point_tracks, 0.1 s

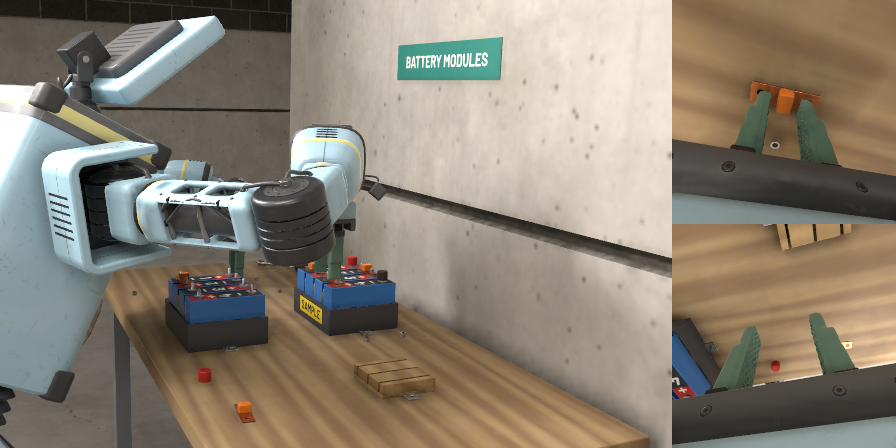R -15 75 1300, -3 99 16, 42 16 -89, 48. L -254 125 1964, -3 99 16, -46 -16 87, 27. Base. Camera 495, 3 -98 -17
0: (328.5, 197.1, 1.280)
1: (318.4, 263.2, 1.330)
2: (334.7, 271.8, 1.270)
10: (236.0, 225.5, 1.944)
11: (232.3, 269.8, 1.984)
12: (238.7, 273.7, 1.943)
base: (0.000, 0.000, 0.000)

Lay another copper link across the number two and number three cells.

0: (328.4, 197.0, 1.280)
1: (318.2, 263.2, 1.330)
2: (334.6, 271.8, 1.269)
10: (235.7, 228.9, 1.945)
11: (232.2, 273.1, 1.986)
12: (238.6, 277.1, 1.945)
